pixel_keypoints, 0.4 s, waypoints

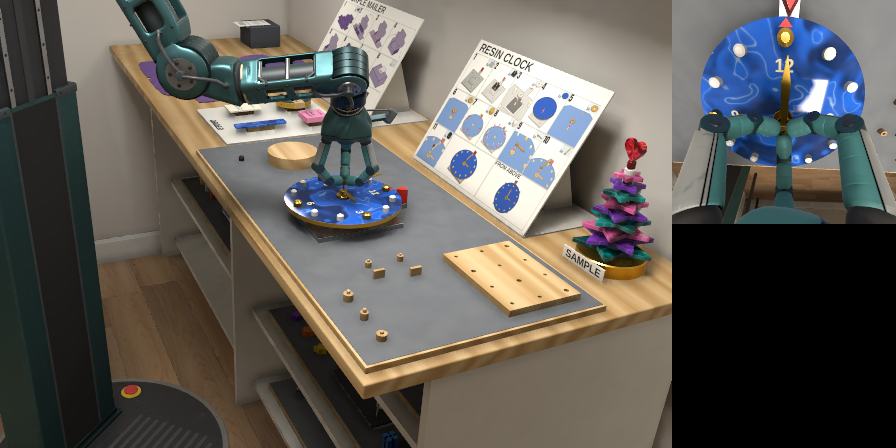R 16 -73 1376, -3 89 45, -3 45 -89, 9, tips 0 -14 136, 11 6 136, -11 6 137. Base. Camera 1467, 4 -89 -45

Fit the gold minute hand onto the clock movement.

R509349500507438497506444503t500512492i487490487m513489488
